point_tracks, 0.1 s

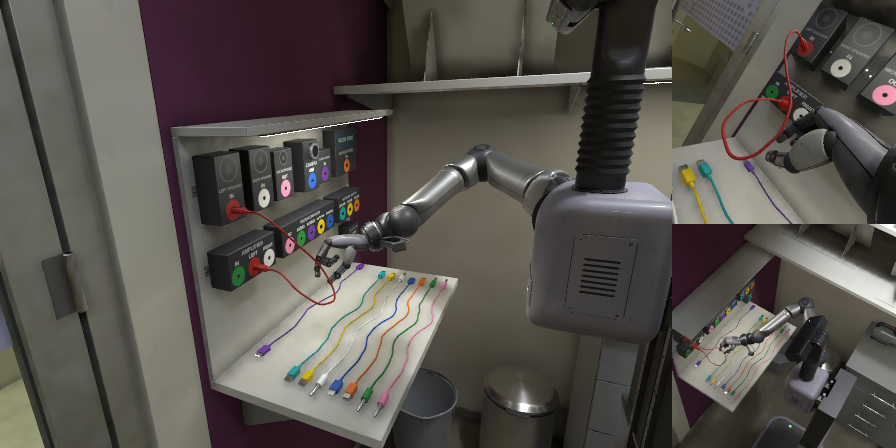R -23 107 837, -46 89 -1, -88 -46 -8, 8, tips 13 25 105, 13 54 105, 6 37 62, -8 33 56. Base. Camera 534, -4 -95 -30
0: (350.7, 223.3, 0.838)
1: (330.0, 277.6, 0.838)
2: (318.3, 271.6, 0.836)
3: (0.013, 0.025, 0.105)
4: (0.013, 0.054, 0.105)
5: (0.006, 0.037, 0.062)
6: (-0.008, 0.033, 0.056)
base: (0.000, 0.000, 0.000)

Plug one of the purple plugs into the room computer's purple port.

0: (340.3, 245.6, 0.879)
1: (324.1, 299.4, 0.865)
2: (312.4, 294.1, 0.868)
3: (0.012, 0.025, 0.104)
4: (0.012, 0.054, 0.105)
6: (-0.008, 0.034, 0.055)
